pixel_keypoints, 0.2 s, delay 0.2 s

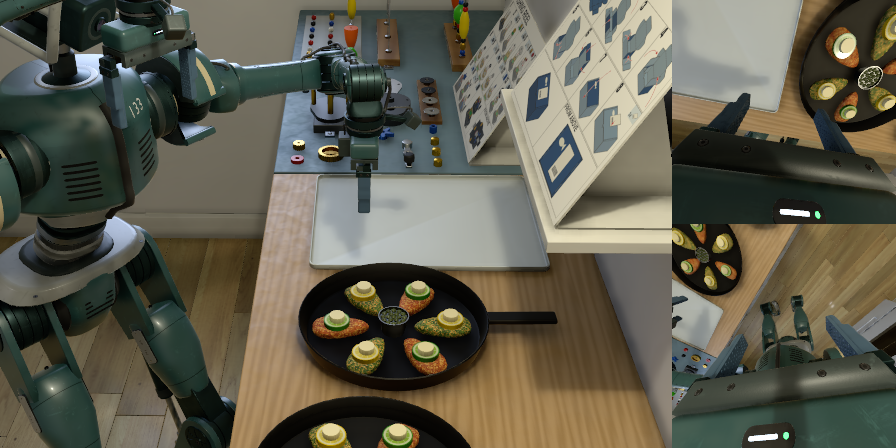R -244 -163 1279, 1 85 53, -66 40 -63, 110. L 50 -57 1686, 1 85 52, -3 52 -85, 90. Base. Camera 1014, -1 -85 -53

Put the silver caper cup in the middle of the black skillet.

R310192500356297500281343500 L523335511522448511522405510 B500500500
